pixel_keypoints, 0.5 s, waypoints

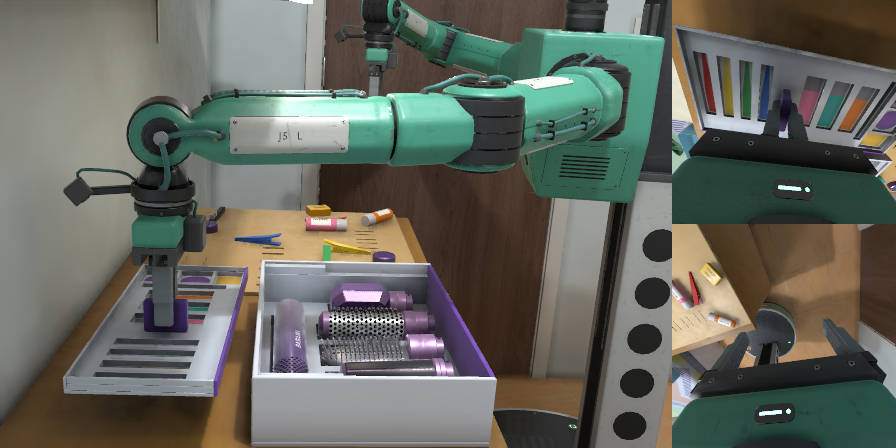R 91 -288 1750, -5 96 28, 12 -27 95, 110. L -196 101 862, -4 96 26, -3 -26 96, 12. Base. Camera 448, 5 -96 -28

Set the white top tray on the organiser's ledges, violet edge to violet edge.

R541237500536320500540311500 L388434503389581497387590510 B500500500
